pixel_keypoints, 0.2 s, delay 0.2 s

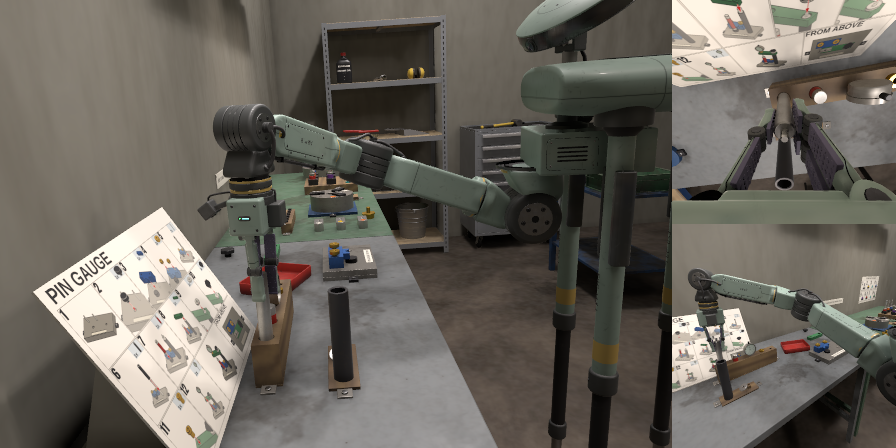R -117 98 800, 6 97 24, 16 -25 95, 21. Base. Camera 446, -7 -97 -25

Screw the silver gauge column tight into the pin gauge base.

R413413477418533483424524474 B500500500
